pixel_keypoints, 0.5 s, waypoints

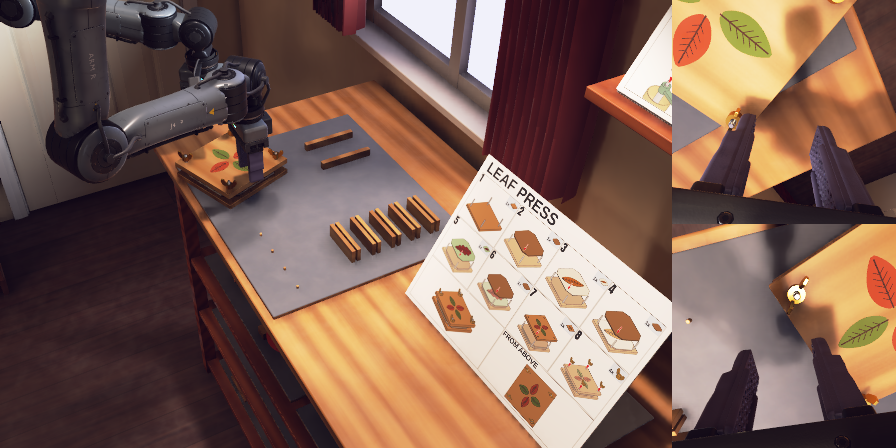R -172 -113 1554, -1 76 65, -45 -58 68, 45. L -279 -238 1696, 0 76 65, -98 -14 17, 46. Base. Camera 1024, 1 -76 -65

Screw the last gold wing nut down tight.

R426329514446404527415402500 L351276487344353478373343497 B500500500
